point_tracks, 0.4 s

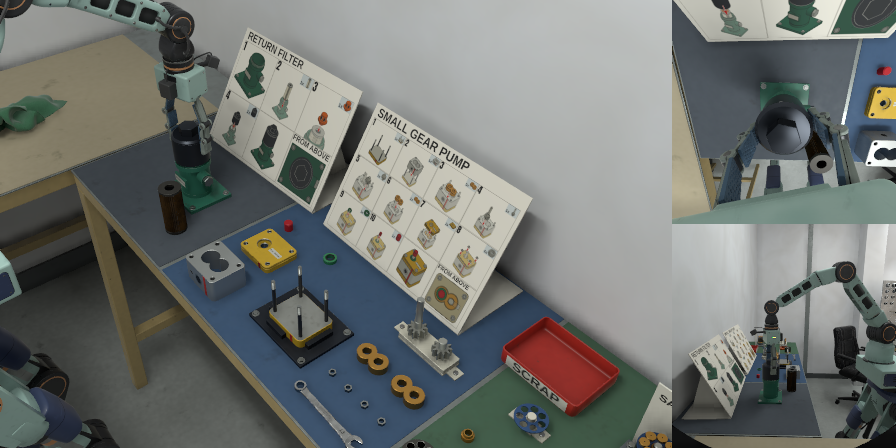R -329 -192 1655, -1 76 65, 83 37 -42, 82. Base. Camera 1080, 0 -76 -65
0: (182.0, 91.3, 1.577)
1: (172.3, 130.8, 1.676)
2: (205.9, 145.3, 1.633)
base: (0.000, 0.000, 0.000)

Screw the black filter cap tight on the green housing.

0: (182.0, 91.9, 1.576)
1: (169.2, 130.3, 1.679)
2: (208.2, 147.1, 1.630)
